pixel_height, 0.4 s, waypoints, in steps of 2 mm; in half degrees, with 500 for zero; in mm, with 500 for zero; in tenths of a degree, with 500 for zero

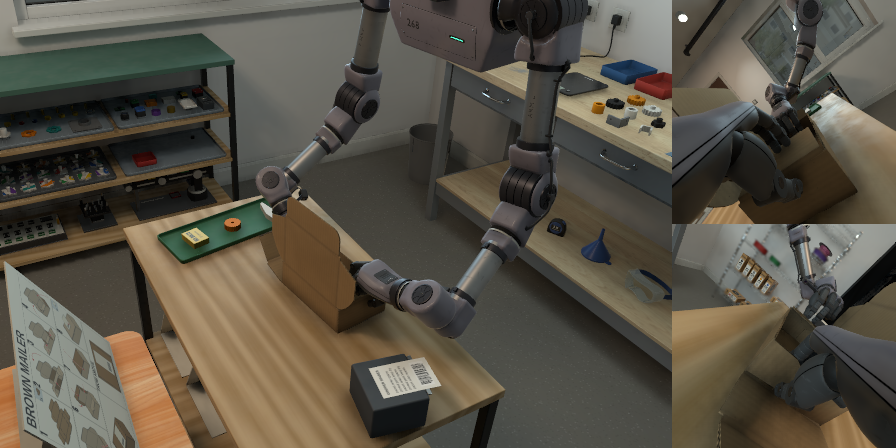R -17 944 1264, 15 96 -25, 61 -29 -74, 0, tips 14 43 123, 21 54 126, 5 55 126, -12 42 56, -28 40 51. L 102 889 1106, -35 83 43, 52 56 -64, 45, tips 15 -17 124, 23 -77 125, 5 -77 125, -11 -40 66, -27 -38 60. Base. Camera 1742, 2 54 84, 100 -4 0

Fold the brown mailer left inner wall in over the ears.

R312267394502500497500t504526487i499483492m500486492r500500500l500499501 L362290422472499484498t500498500i500501500m500501500r500500500l500500500
